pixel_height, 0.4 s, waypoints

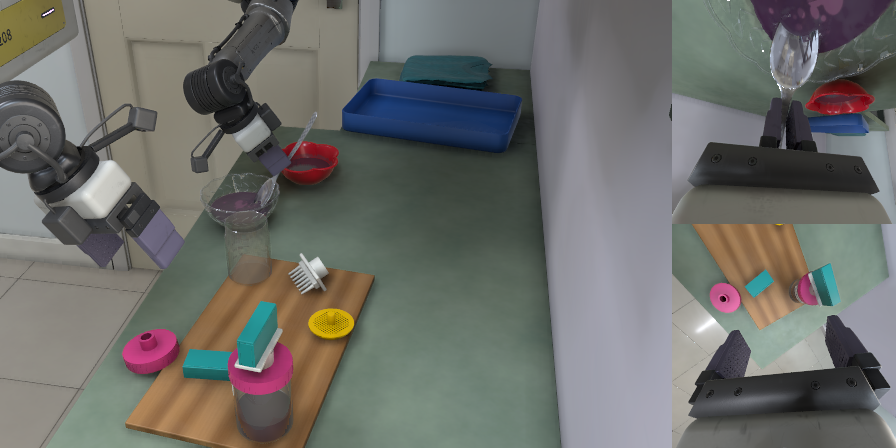R -219 443 672, 46 88 13, 79 -33 -52, 94. L -105 580 1143, 51 84 18, -33 0 94, 10. Base. Camera 690, 0 53 85, 100 1 0

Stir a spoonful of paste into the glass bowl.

R134247247 L255159110500500500490 B500500500
